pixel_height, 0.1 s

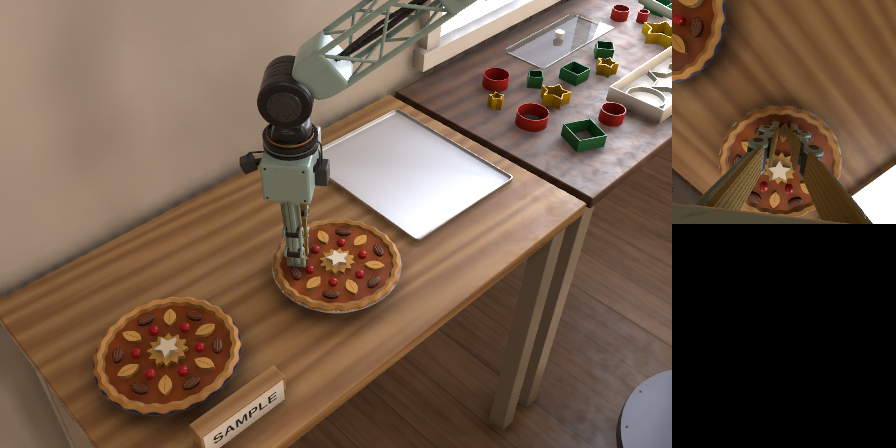R -76 939 966, 0 100 0, 15 0 99, 19. Camera 998, 0 67 74, 100 1 0

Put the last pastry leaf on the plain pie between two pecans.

R297249059500500500515
